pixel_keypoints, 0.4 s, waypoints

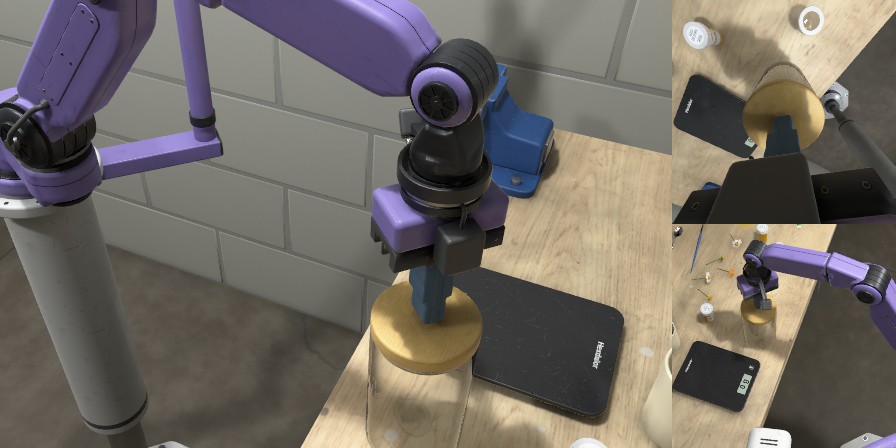R 81 69 629, 0 76 65, -94 23 -26, 0. Camera 664, 0 -76 -65

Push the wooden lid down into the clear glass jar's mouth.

R569308438603481459516513433
